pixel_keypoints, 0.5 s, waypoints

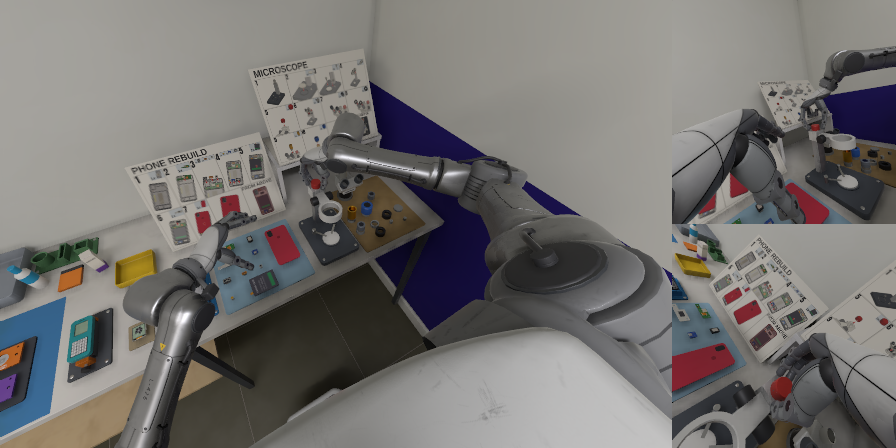R -66 -131 811, 2 63 77, -81 -45 38, 36, tips 14 25 134, 26 77 136, 7 77 135, -11 43 71. L -216 46 637, 48 10 87, 9 98 -16, 104, tips 9 10 133, 25 -112 135, 7 -113 135, -11 -113 131. Base. Head -29 50. Camera 741, 0 -64 -77

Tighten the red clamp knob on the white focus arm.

R477388501486434522473440479t501504501i500494500m500500500r500500500 L371523502 B500500500 E501500
